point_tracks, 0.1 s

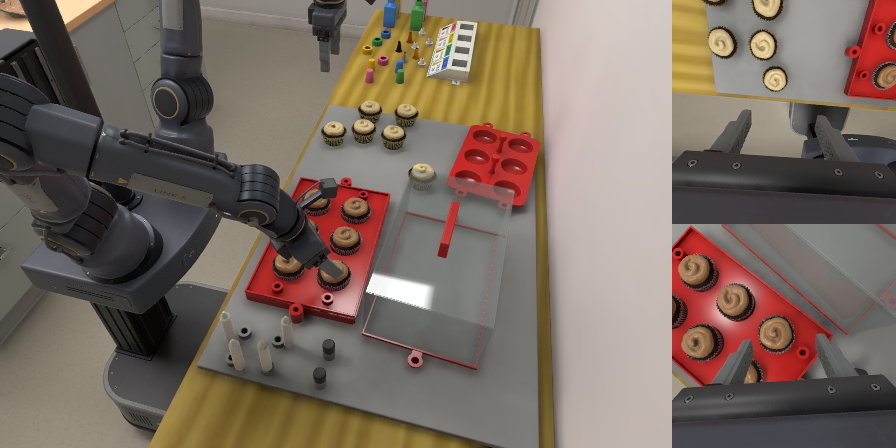R -20 57 871, 43 44 79, 47 64 -61, 73. L -13 -380 1110, -1 69 72, -26 70 -67, 75. Base. Camera 800, 0 -69 -72
0: (290.4, 225.6, 0.776)
1: (312.8, 237.9, 0.899)
2: (336.2, 273.1, 0.842)
10: (329.0, 2.8, 1.023)
11: (323.5, 66.4, 1.078)
12: (334.6, 47.0, 1.142)
base: (0.000, 0.000, 0.000)

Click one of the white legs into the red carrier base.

0: (288.0, 228.0, 0.750)
1: (306.9, 252.6, 0.863)
2: (321.6, 278.1, 0.824)
10: (329.2, 2.9, 1.023)
11: (323.6, 66.4, 1.078)
12: (334.7, 47.0, 1.141)
